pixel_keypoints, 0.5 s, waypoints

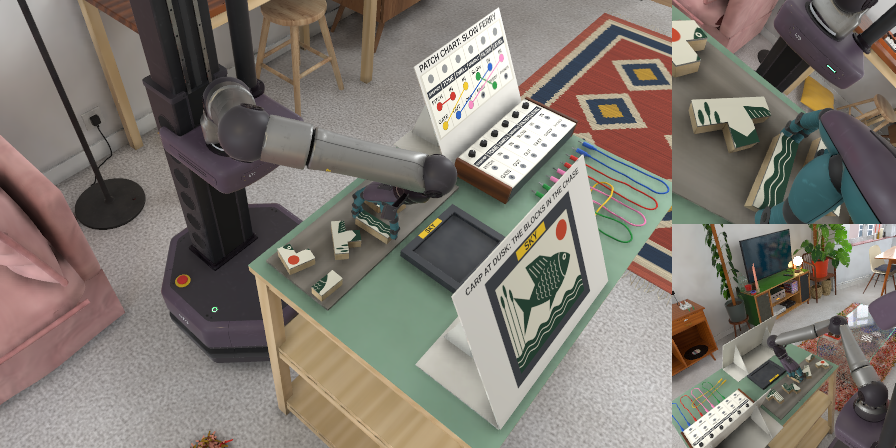R 87 -3 1237, 0 65 76, -75 -50 42, 85, tips 15 -3 124, 24 97 125, 6 97 125, -10 40 63, -21 39 56. Base. Camera 1725, 1 -65 -76

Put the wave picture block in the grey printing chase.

R556423470565501471537464473t500516501i499491501m500494500r500501495l500501496 B501500499
